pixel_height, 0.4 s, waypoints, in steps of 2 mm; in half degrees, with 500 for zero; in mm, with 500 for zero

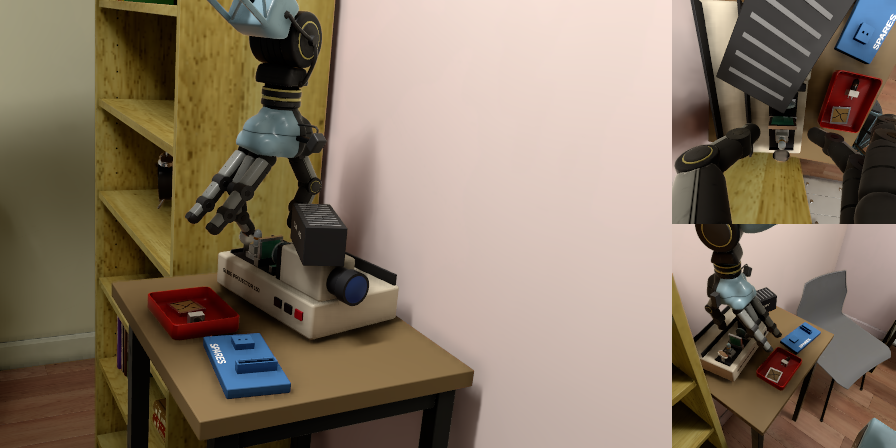R -74 306 1108, -1 100 -1, -78 -1 -63, 64, tips 0 -45 176, 30 120 161, 0 43 178, -30 120 161. Camera 1261, 2 27 96, 100 -9 0

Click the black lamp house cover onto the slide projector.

R288178514500518500506t500497500i500504496m500503500r500504496
